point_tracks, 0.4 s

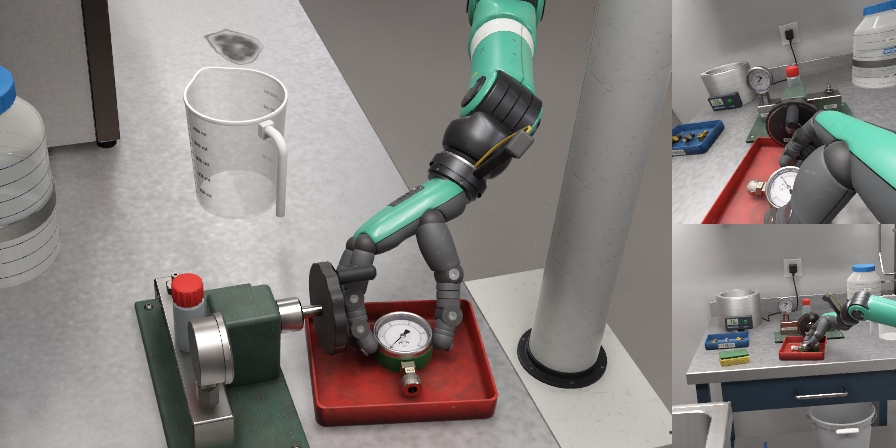R 68 114 1157, 5 100 -8, -99 3 -13, 59, tips 22 16 153, 30 95 154, 5 96 155. Camera 833, 4 -79 -62
0: (394.8, 217.7, 1.166)
1: (437.8, 331.6, 1.162)
2: (362.9, 335.2, 1.152)
3: (0.022, 0.016, 0.153)
4: (0.030, 0.095, 0.154)
5: (0.005, 0.096, 0.155)

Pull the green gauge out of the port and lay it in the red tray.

0: (391.4, 219.1, 1.166)
1: (447.5, 331.3, 1.164)
2: (350.4, 337.9, 1.150)
3: (0.022, 0.007, 0.153)
4: (0.030, 0.106, 0.154)
5: (0.006, 0.114, 0.154)
